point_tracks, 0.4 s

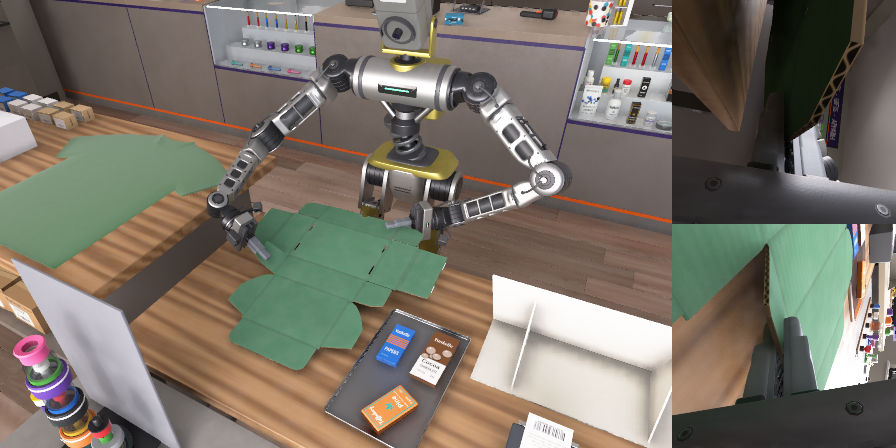R -194 89 1327, 68 69 -23, 32 -57 -76, 2. L 156 8 1399, -97 17 -16, -5 -82 -58, 3. Base. Camera 892, -4 -81 -58
0: (236.5, 225.2, 1.355)
1: (263.5, 257.6, 1.336)
2: (265.3, 253.4, 1.319)
10: (427.7, 218.9, 1.419)
11: (388.8, 222.7, 1.393)
12: (388.7, 229.1, 1.406)
base: (0.000, 0.000, 0.000)

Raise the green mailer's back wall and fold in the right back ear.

0: (238.2, 222.1, 1.355)
1: (266.4, 254.0, 1.344)
2: (270.1, 249.2, 1.335)
10: (427.6, 222.6, 1.424)
11: (388.6, 230.5, 1.406)
12: (388.9, 235.3, 1.420)
